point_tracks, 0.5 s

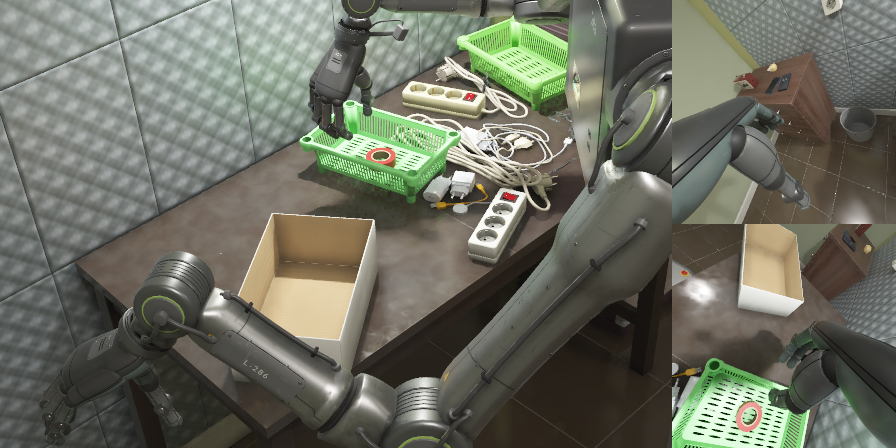R 38 -198 1998, 25 59 77, -64 70 -33, 47, tips 18 24 148, 25 89 149, 5 88 149, -15 89 145, -33 92 130. L -272 242 1307, 8 79 61, 99 -3 -10, 114, tips 18 13 147, 25 -124 148, 5 -124 149, -15 -125 145, -33 -123 122. Camera 1251, -8 -79 -61
0: (339.6, 75.9, 1.906)
1: (366.0, 108.1, 2.009)
2: (344.0, 131.4, 1.987)
3: (0.018, 0.024, 0.148)
4: (0.025, 0.089, 0.149)
5: (0.005, 0.088, 0.149)
6: (-0.015, 0.089, 0.145)
7: (-0.033, 0.092, 0.130)
10: (96.8, 347.1, 1.234)
11: (170.2, 415.4, 1.300)
12: (65.8, 416.4, 1.313)
13: (0.018, 0.013, 0.147)
14: (0.025, -0.124, 0.148)
15: (0.005, -0.124, 0.149)
16: (-0.015, -0.125, 0.145)
17: (-0.033, -0.123, 0.122)

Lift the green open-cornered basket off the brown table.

0: (339.6, 102.7, 1.937)
1: (361.2, 125.4, 2.050)
2: (348.1, 153.6, 2.023)
3: (0.018, 0.023, 0.148)
5: (0.005, 0.089, 0.149)
7: (-0.033, 0.091, 0.130)
10: (96.9, 347.1, 1.234)
11: (170.3, 415.3, 1.300)
12: (65.9, 416.2, 1.313)
